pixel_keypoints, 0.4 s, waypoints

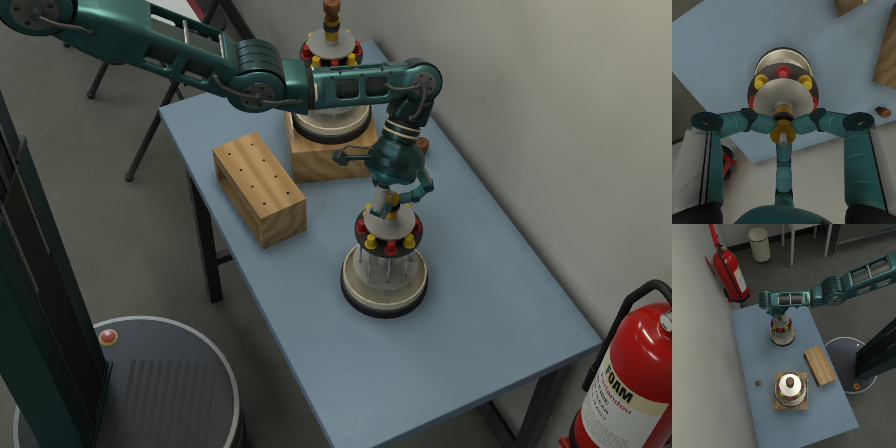R 97 -37 1633, -1 61 79, 46 -70 55, 21, tips 0 -20 135, 16 9 135, -16 9 135. Base. Camera 1503, 1 -62 -79

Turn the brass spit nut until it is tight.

R557398499545479499562455499t500498500i501500500m498501500 B500500500
